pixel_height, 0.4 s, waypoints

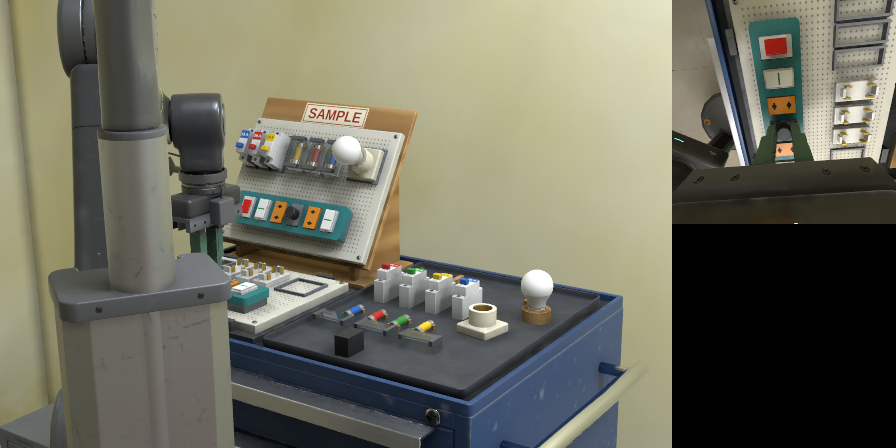R -199 480 1517, 0 100 0, 59 0 80, 19. Base. Camera 547, -1 26 96, 100 2 0

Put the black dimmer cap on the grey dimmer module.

R207266071500500500540 B500500500
